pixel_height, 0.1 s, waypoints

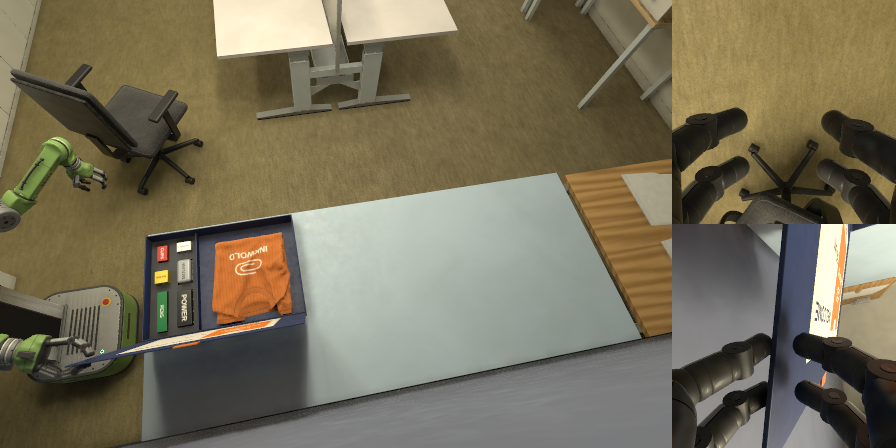R -643 1048 84, 93 36 -9, 14 -12 98, 12, tips 19 -14 147, 18 14 146, -18 15 147, -18 -14 146. L -1016 1393 827, 0 100 0, -98 0 -19, 47, tips 18 32 147, 18 -32 147, -18 -32 146, -18 31 146. Base. Camera 1459, 2 91 42, 100 -2 0

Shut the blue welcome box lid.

R083352415495498498501t500500500i500500500m500500499r500499500 L095183066500500500501t500499500i500499499m500500500r500500500 B500499500
